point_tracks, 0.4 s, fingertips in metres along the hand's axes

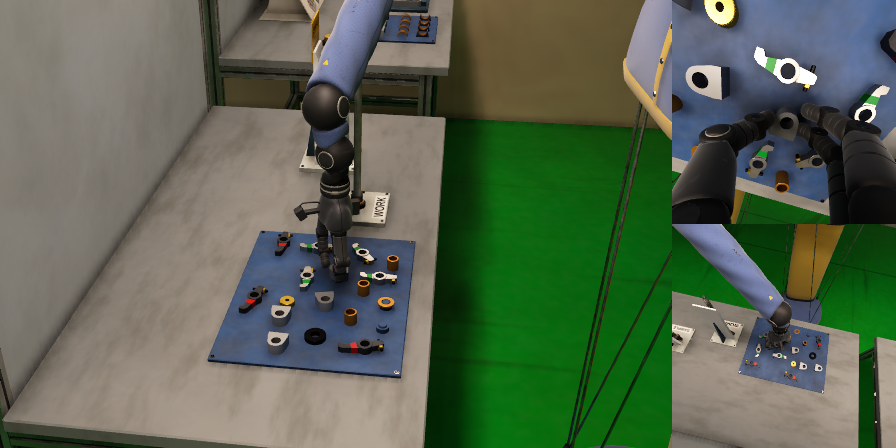R 0 88 1807, 1 86 51, -23 -50 84, 30, tips 0 -23 179, 15 31 178, -15 27 182. Base. Camera 1022, 0 -86 -51
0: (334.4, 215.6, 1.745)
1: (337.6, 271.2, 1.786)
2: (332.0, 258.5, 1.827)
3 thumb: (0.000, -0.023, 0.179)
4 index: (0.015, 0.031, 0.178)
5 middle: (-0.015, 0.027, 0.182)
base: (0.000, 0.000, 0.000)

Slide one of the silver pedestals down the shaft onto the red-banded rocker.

0: (334.5, 207.4, 1.736)
1: (336.8, 261.3, 1.784)
2: (333.1, 253.1, 1.811)
3 thumb: (0.000, -0.012, 0.176)
5 middle: (-0.015, 0.022, 0.181)
